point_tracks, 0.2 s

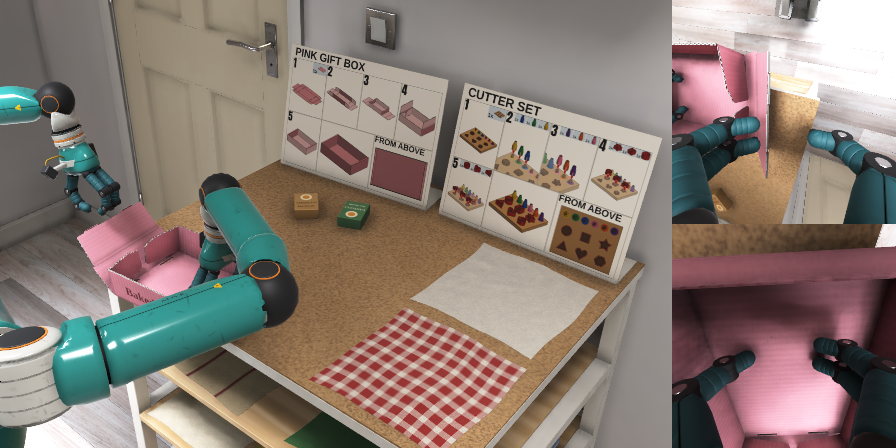R -219 140 1449, -9 82 56, -55 43 -71, 60, tips 0 -39 137, 12 38 138, -12 38 139. L -478 -23 1532, 23 90 37, -81 -3 59, 46, tips 0 32 130, 12 -31 130, -12 -31 130. Base. Camera 897, 0 -85 -53
0: (219.8, 245.8, 1.382)
1: (233.4, 286.2, 1.478)
2: (205.7, 307.2, 1.421)
3: (0.000, -0.039, 0.137)
4: (0.012, 0.038, 0.138)
5: (-0.012, 0.038, 0.139)
10: (75.7, 155.7, 1.488)
11: (87.0, 211.0, 1.551)
12: (107.4, 211.7, 1.512)
13: (0.000, 0.032, 0.130)
14: (0.012, -0.031, 0.130)
15: (-0.012, -0.031, 0.130)
base: (0.000, 0.000, 0.000)

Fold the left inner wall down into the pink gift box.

0: (220.5, 251.3, 1.387)
1: (233.9, 290.9, 1.484)
2: (206.3, 312.1, 1.427)
3: (0.000, -0.040, 0.137)
4: (0.012, 0.037, 0.141)
10: (71.0, 154.2, 1.502)
11: (82.2, 209.1, 1.566)
12: (102.4, 209.8, 1.526)
14: (0.012, -0.031, 0.131)
